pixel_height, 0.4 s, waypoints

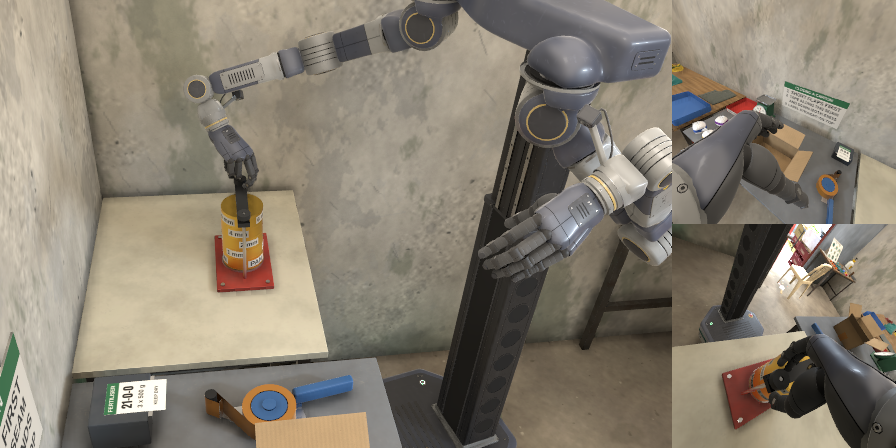R -180 919 1429, 0 100 0, 79 0 -62, 40, tips 15 19 124, 24 74 126, 6 74 125, -10 40 66, -21 39 60. L 277 579 779, -65 71 27, 49 11 87, 96, tips 15 12 123, 21 -106 124, 4 -106 125, -13 -107 122, -28 -104 102. Base. Camera 1132, 4 59 81, 100 -7 0

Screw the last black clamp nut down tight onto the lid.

R239177213500500500476t500512500i500487500m500487500r500500500l500500500 L499238552500500500500t500500500 B500500500
